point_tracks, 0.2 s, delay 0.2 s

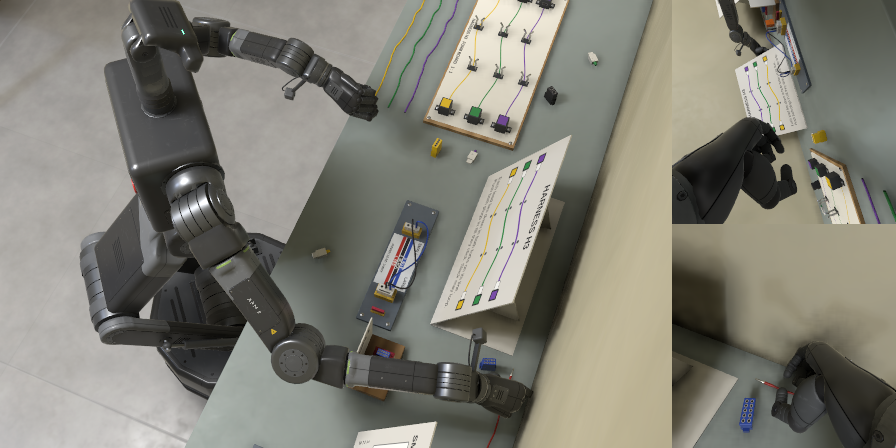R 363 341 1727, 20 9 98, 92 33 -21, 7, tips 18 31 106, 18 63 108, 6 43 74, -10 41 66, -21 39 60. L 95 -292 1943, 84 -2 55, -32 -83 47, 9, tips 18 -30 106, 18 -64 108, 6 -44 74, -10 -40 66, -21 -39 60. Base. Camera 1724, -4 -48 -88
0: (506.2, 389.7, 1.610)
1: (499.6, 381.0, 1.730)
2: (511.8, 385.7, 1.724)
3: (0.018, 0.031, 0.106)
4: (0.018, 0.063, 0.108)
5: (0.006, 0.043, 0.074)
6: (-0.010, 0.041, 0.066)
7: (-0.021, 0.039, 0.060)
10: (332.6, 97.5, 1.877)
11: (372.6, 96.4, 1.949)
12: (376.7, 105.5, 1.936)
13: (0.018, -0.030, 0.106)
14: (0.018, -0.064, 0.108)
15: (0.006, -0.044, 0.074)
16: (-0.010, -0.040, 0.066)
17: (-0.021, -0.039, 0.060)
base: (0.000, 0.000, 0.000)

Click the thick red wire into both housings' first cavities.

0: (508.2, 388.8, 1.625)
1: (501.2, 380.1, 1.745)
2: (513.4, 384.7, 1.740)
4: (0.018, 0.062, 0.108)
5: (0.006, 0.044, 0.074)
6: (-0.010, 0.041, 0.065)
7: (-0.021, 0.039, 0.059)
10: (332.5, 97.4, 1.877)
11: (372.5, 96.4, 1.949)
12: (376.6, 105.5, 1.936)
14: (0.018, -0.064, 0.107)
15: (0.006, -0.043, 0.075)
